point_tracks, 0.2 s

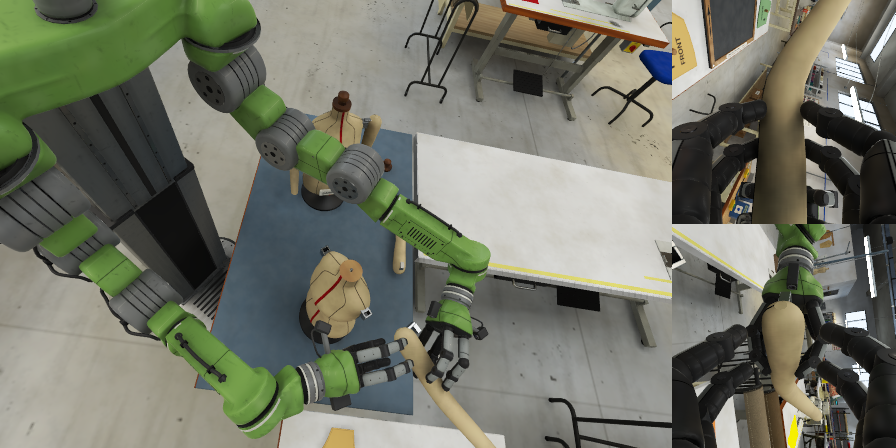R 103 239 607, 89 -12 44, 39 -31 -87, 58, tips 19 -37 147, 18 37 147, -18 37 147, -18 -36 147. L 183 291 624, -41 85 -34, 30 -22 -93, 24, tips 19 20 145, 18 -20 145, -18 -23 145, -18 21 145. Base. Camera 1049, 15 -47 -87
0: (332.7, 373.0, 0.555)
1: (380.1, 351.8, 0.641)
2: (402.6, 353.1, 0.574)
3: (0.019, -0.037, 0.147)
4: (0.018, 0.037, 0.147)
5: (-0.018, 0.037, 0.147)
6: (-0.018, -0.036, 0.147)
10: (449.6, 316.8, 0.665)
11: (438.1, 378.8, 0.604)
12: (424.7, 373.9, 0.645)
13: (0.019, 0.020, 0.145)
14: (0.018, -0.020, 0.145)
15: (-0.018, -0.023, 0.145)
16: (-0.018, 0.021, 0.145)
base: (0.000, 0.000, 0.000)

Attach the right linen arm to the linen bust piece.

0: (344.4, 368.2, 0.564)
1: (389.5, 348.4, 0.651)
2: (412.8, 349.4, 0.583)
3: (0.019, -0.036, 0.147)
6: (-0.018, -0.037, 0.147)
10: (449.8, 316.6, 0.665)
11: (435.9, 377.7, 0.611)
12: (427.0, 374.5, 0.638)
13: (0.018, -0.011, 0.128)
14: (0.019, 0.023, 0.119)
15: (-0.018, 0.024, 0.116)
16: (-0.018, -0.024, 0.117)
